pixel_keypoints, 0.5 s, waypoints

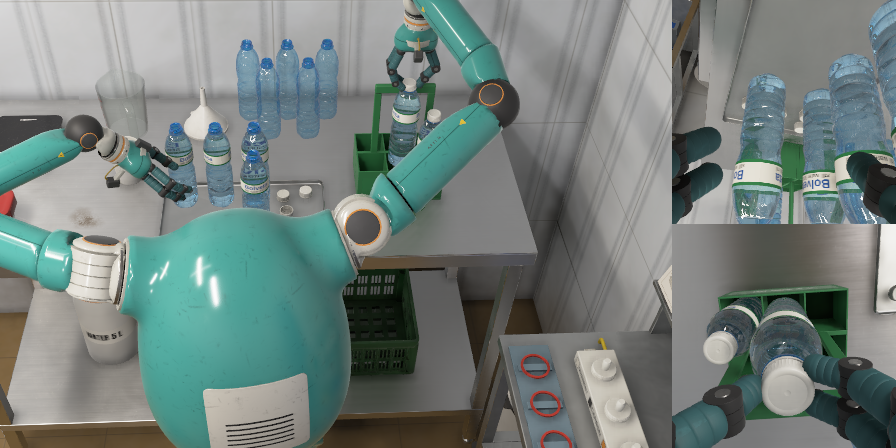R 161 -306 1801, -4 69 73, -100 0 -5, 21, tips 0 -19 144, 12 19 145, -12 18 145. L -337 -96 1773, 64 33 69, -37 -66 65, 72, tips 0 45 145, 12 -44 147, -12 -44 147. Base. Camera 1384, 3 -70 -71

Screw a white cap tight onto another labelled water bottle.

R578221503578291502567292503t500536479i500471486m500470485 L296399500337410501348454499t500501500i500500500m500500500 B499500500
